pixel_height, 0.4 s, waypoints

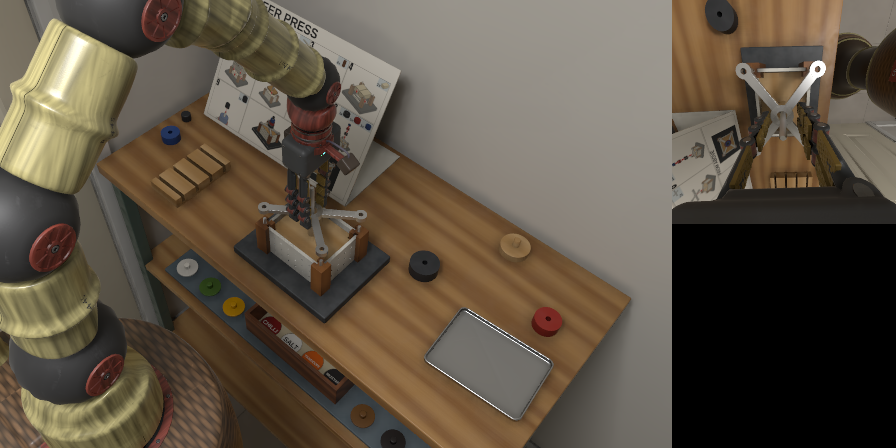R -16 925 780, 0 100 0, -65 0 -76, 43. Base. Camera 1081, 2 78 62, 100 -3 0

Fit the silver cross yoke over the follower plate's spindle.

R310208147500500500490
